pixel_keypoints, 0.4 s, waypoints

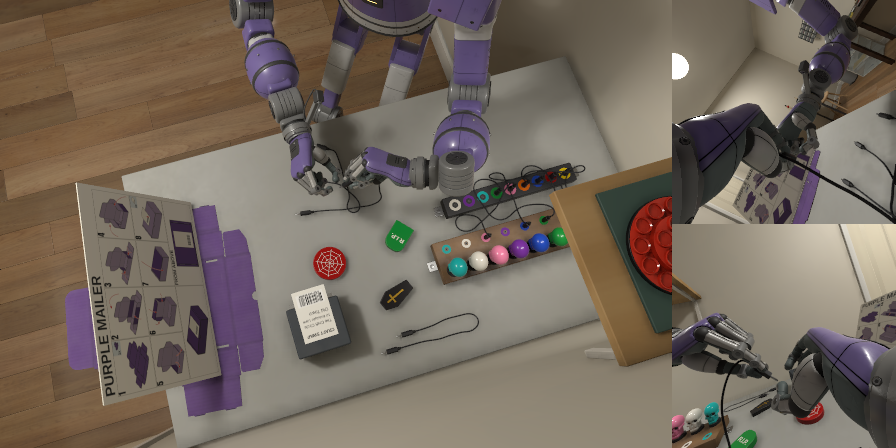R -1 -78 1074, 71 66 24, -36 64 -68, 11, tips 17 28 107, 17 65 107, 6 44 74, -10 40 66. L 31 -92 1048, -68 41 61, 70 60 39, 0, tips 15 -36 124, 17 -55 125, 7 -44 64, -10 -42 56. Base. Camera 1181, 1 -23 -97

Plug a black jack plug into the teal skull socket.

R456414487489456530487475528t500500500i500500500m500500500r500500500 L564394513524439511517431510t502482494i502517493m500500500r500501500 B500500500
